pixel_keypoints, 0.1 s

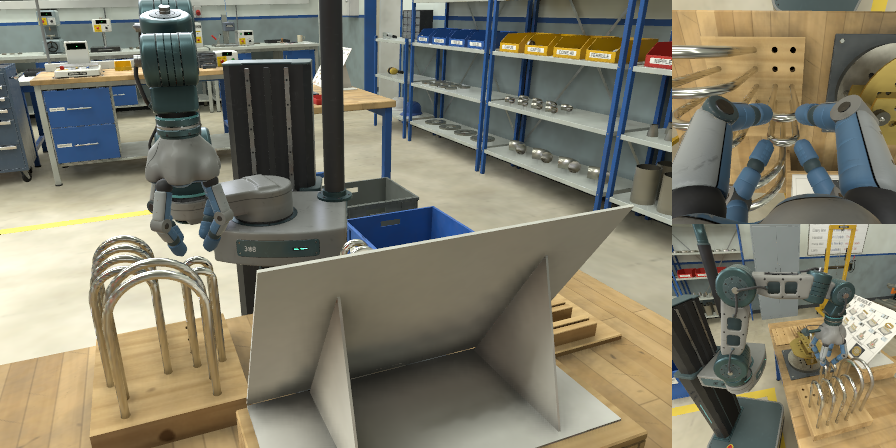R -220 20 828, 2 93 38, 91 14 -38, 42, tips 0 -30 158, 30 0 157, 0 30 158, -31 0 158. Base. Camera 561, -2 -93 -37

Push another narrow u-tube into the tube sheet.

R348418507345526504371533509t500505500i496500501m500494500r505500500 B500500500
